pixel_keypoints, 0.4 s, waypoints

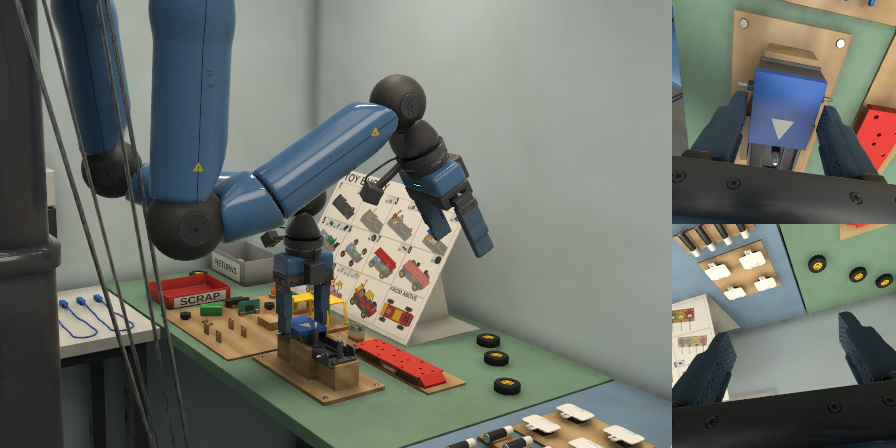R 178 19 1269, 43 80 41, -45 -21 87, 94. L -58 169 1551, -2 97 23, 82 -11 56, 64. Base. Camera 595, 2 -97 -23

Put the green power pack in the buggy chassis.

R590415500 L466533498485626499445638498 B500500500
